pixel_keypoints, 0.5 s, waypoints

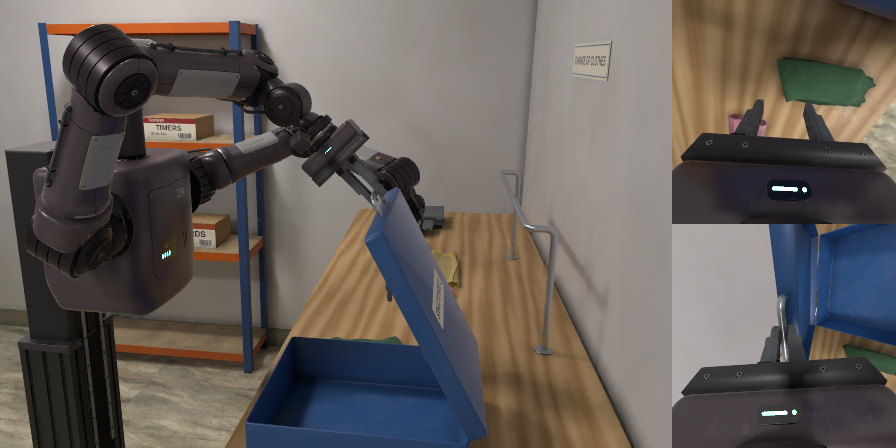R 66 -51 1040, 70 71 5, -69 66 31, 10. L 156 164 1423, 0 97 26, -100 0 2, 55. Base. Camera 674, 0 -97 -26

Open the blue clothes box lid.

R519362488577427486568442485 L568531500550605500583605500 B500500500
